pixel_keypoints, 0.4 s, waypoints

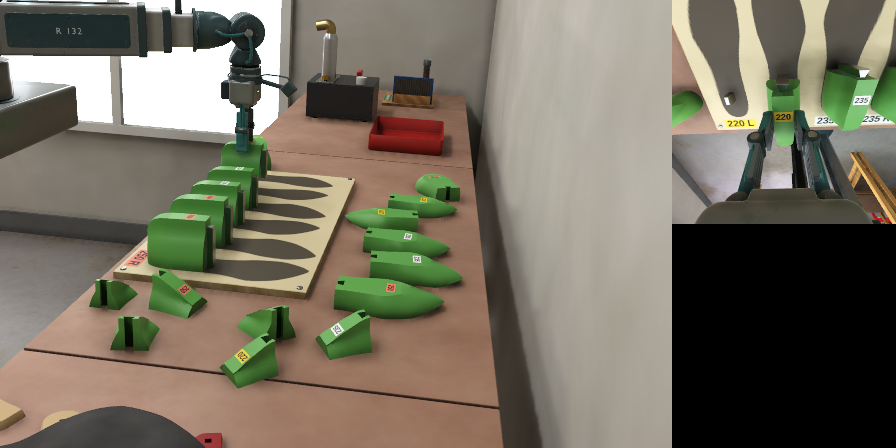R -190 -169 1573, -5 94 34, -14 33 -93, 25. Camera 493, 5 -94 -33

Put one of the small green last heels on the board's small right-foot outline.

R409302504409385496407389511
